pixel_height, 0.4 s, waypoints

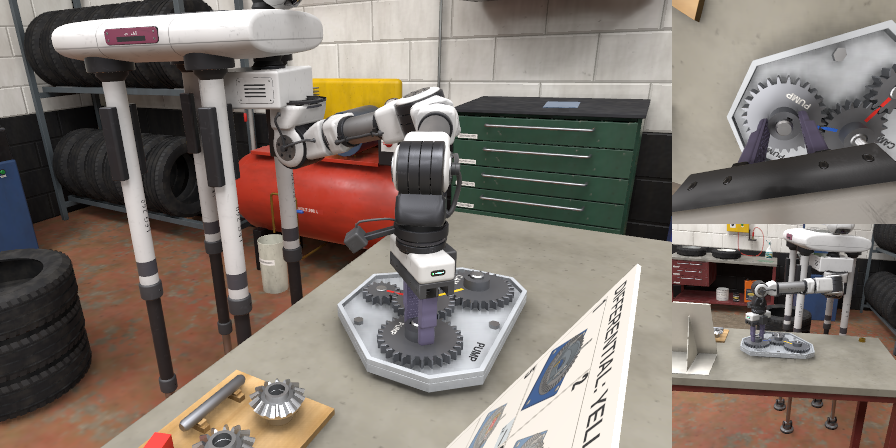R 99 375 601, 0 100 0, -23 0 97, 40. Base. Camera 429, -1 34 94, 100 4 0

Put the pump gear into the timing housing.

R417324055500500500518 B500500500
